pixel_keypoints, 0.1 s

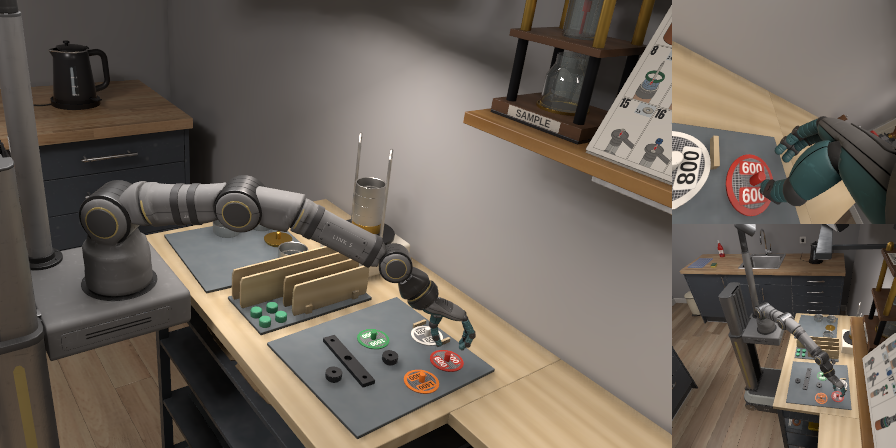R 233 241 1295, 7 91 41, 98 1 -19, 33, tips 13 17 104, 20 62 105, 5 62 105. Base. Camera 1663, 8 -89 -44

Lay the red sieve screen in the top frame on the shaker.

R612601502601676501624677502t500502500i500498500m500497500 B500500500
